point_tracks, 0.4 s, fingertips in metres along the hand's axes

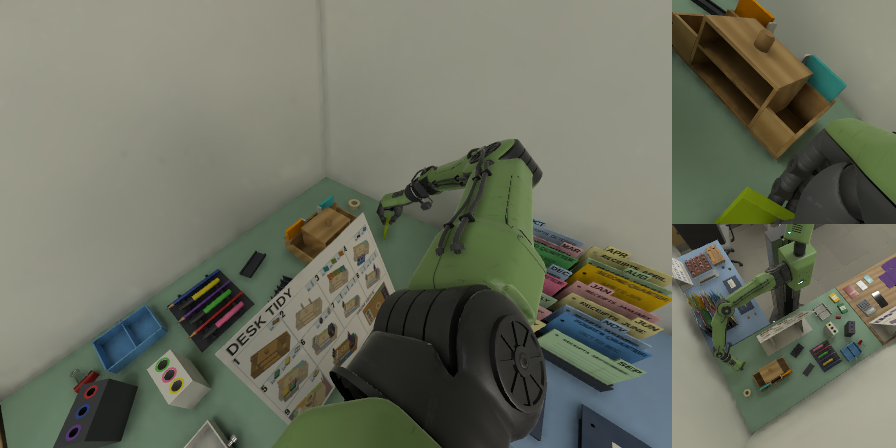R 193 -12 835, 0 70 72, -93 -26 26, 5, tips 14 37 125, 24 56 126, 6 58 125, -10 41 61. Base. Head -49 46. Camera 662, 0 -70 -72
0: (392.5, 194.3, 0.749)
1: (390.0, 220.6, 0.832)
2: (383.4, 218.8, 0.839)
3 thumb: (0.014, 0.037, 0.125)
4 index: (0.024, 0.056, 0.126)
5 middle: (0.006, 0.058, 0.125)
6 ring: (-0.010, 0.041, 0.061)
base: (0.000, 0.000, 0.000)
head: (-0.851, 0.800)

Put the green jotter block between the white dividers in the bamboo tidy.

0: (393.5, 189.6, 0.737)
1: (390.2, 216.5, 0.821)
2: (384.8, 215.2, 0.826)
3 thumb: (0.016, 0.052, 0.119)
4 index: (0.023, 0.049, 0.123)
5 middle: (0.006, 0.050, 0.122)
6 ring: (-0.010, 0.042, 0.058)
